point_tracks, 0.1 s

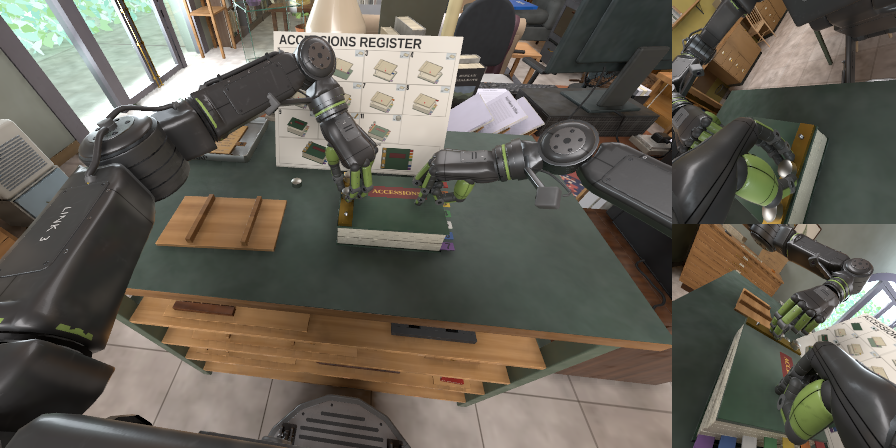R 171 -45 524, -34 53 78, -88 -46 -7, 0, tips 21 44 80, 16 52 126, 6 44 75, -10 40 66, -20 34 61. L 21 -67 527, 0 66 75, -67 -55 49, 16, tips 15 -32 123, 24 -62 125, 5 -65 126, -10 -42 56, -22 -41 51. Base. Head 7 49. Camera 434, 0 -66 -75
0: (465.7, 156.0, 0.431)
1: (426.2, 202.5, 0.525)
2: (417.4, 197.7, 0.523)
3: (0.021, 0.044, 0.080)
4: (0.016, 0.052, 0.126)
5: (0.006, 0.044, 0.075)
6: (-0.010, 0.040, 0.066)
7: (-0.020, 0.034, 0.061)
10: (347.2, 133.7, 0.437)
11: (339.2, 184.6, 0.536)
12: (351.9, 193.6, 0.518)
13: (0.015, -0.032, 0.123)
14: (0.024, -0.062, 0.125)
15: (0.005, -0.065, 0.126)
16: (-0.010, -0.042, 0.056)
17: (-0.022, -0.041, 0.051)
base: (0.000, 0.000, 0.000)
head: (0.120, 0.852)

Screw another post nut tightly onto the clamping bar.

0: (463.4, 161.0, 0.438)
1: (425.8, 206.6, 0.532)
2: (417.0, 202.0, 0.531)
4: (0.017, 0.048, 0.125)
5: (0.006, 0.043, 0.074)
10: (347.3, 132.4, 0.436)
11: (341.3, 185.4, 0.531)
12: (349.7, 190.9, 0.520)
13: (0.015, -0.034, 0.123)
15: (0.005, -0.064, 0.125)
17: (-0.022, -0.042, 0.051)
